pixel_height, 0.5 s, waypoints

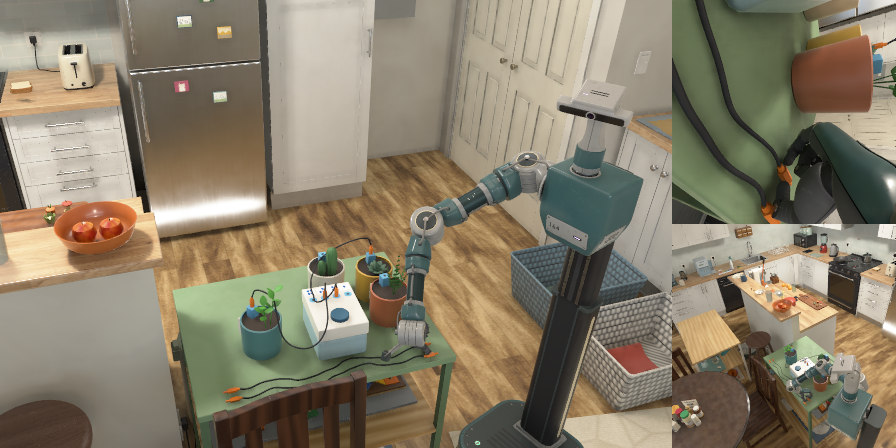R 296 1372 1468, 57 80 18, -34 3 94, 10, tips 14 29 106, 18 63 108, 7 43 74, -10 40 66, -22 39 59. Base. Camera 1374, 1 54 84, 100 -2 0

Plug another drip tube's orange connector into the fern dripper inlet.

R424347000503499500491t503506500i500493500m500500500r500500500l501500499 B500500500
